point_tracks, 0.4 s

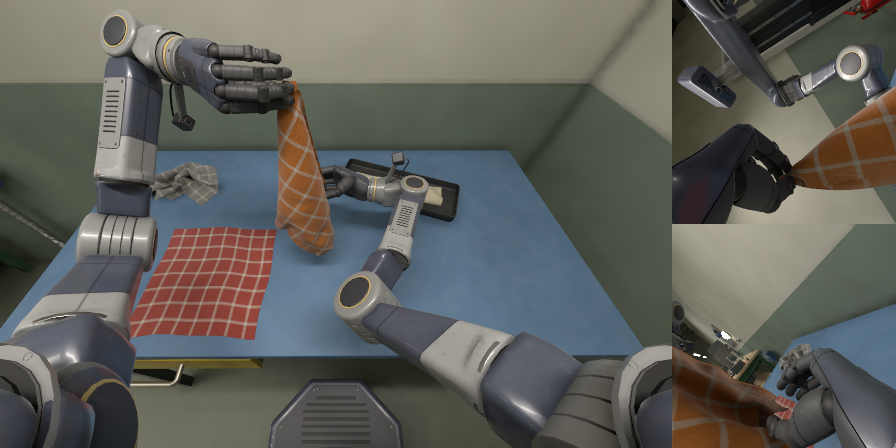R -57 -81 599, -89 38 -25, -45 -71 54, 32, tips 15 24 124, 21 70 125, 4 70 125, -12 71 122, -27 73 109. L -74 -186 362, 97 -6 22, -20 -71 67, 0, tips 16 -41 123, 20 -56 125, 4 -54 125, -12 -50 122, -28 -51 109. Base. Head 0 52. Camera 1463, 0 -61 -79
0: (355.2, 171.8, 0.629)
1: (315.4, 195.6, 0.585)
2: (306.6, 181.7, 0.613)
3: (0.015, 0.024, 0.124)
4: (0.021, 0.070, 0.125)
5: (0.004, 0.070, 0.125)
6: (-0.012, 0.071, 0.122)
7: (-0.027, 0.073, 0.109)
10: (190.5, 87.8, 0.336)
11: (282.5, 90.1, 0.369)
12: (283.4, 95.3, 0.356)
13: (0.016, -0.041, 0.123)
14: (0.020, -0.056, 0.125)
15: (0.004, -0.054, 0.125)
16: (-0.012, -0.050, 0.122)
17: (-0.028, -0.051, 0.109)
base: (0.000, 0.000, 0.000)
head: (0.000, 0.908)

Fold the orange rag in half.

0: (355.0, 171.8, 0.629)
1: (315.2, 195.7, 0.585)
2: (306.3, 181.7, 0.613)
3: (0.015, 0.023, 0.124)
6: (-0.012, 0.069, 0.122)
7: (-0.027, 0.071, 0.109)
10: (190.2, 87.8, 0.335)
11: (282.3, 90.1, 0.369)
12: (283.1, 95.3, 0.355)
13: (0.017, -0.053, 0.118)
14: (0.020, -0.047, 0.122)
15: (0.005, -0.051, 0.124)
